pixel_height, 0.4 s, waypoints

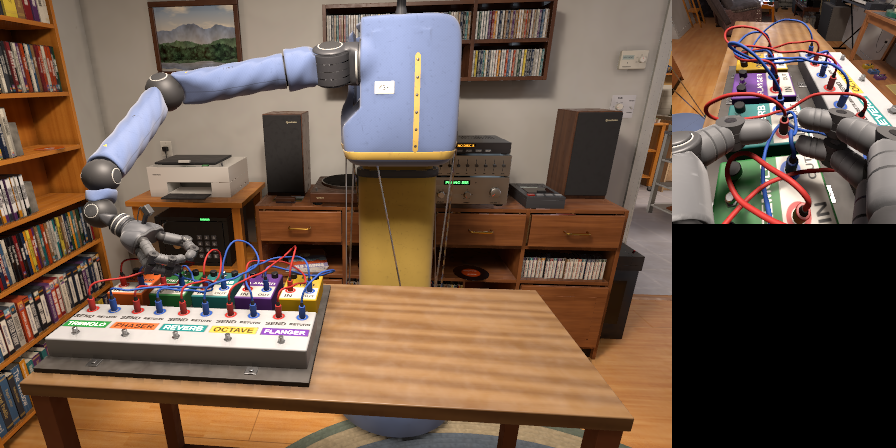R -376 413 925, 88 42 -24, -27 -1 -96, 23, tips 0 -23 159, 15 22 160, -15 23 161. Base. Camera 537, 0 33 95, 100 1 0

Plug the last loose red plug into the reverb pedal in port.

R181257133500500500500t500499499i500500500m500499499 B500500500
